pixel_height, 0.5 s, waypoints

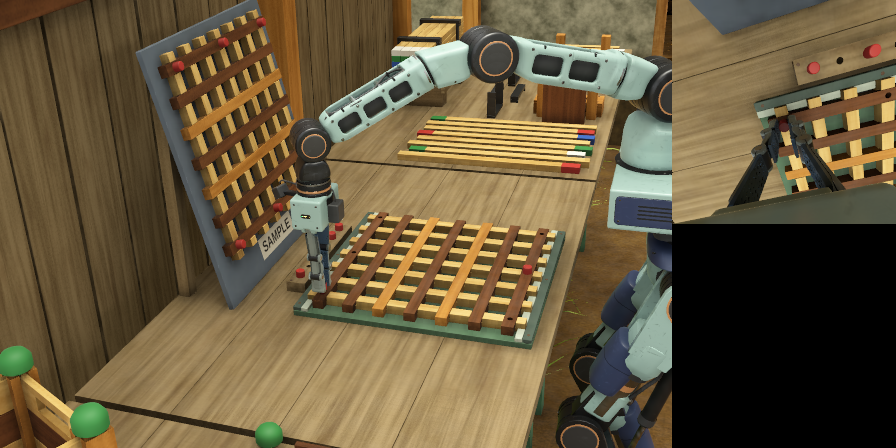R -73 810 1502, 1 100 0, 35 -1 94, 16. Base. Camera 873, -2 42 91, 100 6 0

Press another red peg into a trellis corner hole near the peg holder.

R321284049500500500492 B500500500
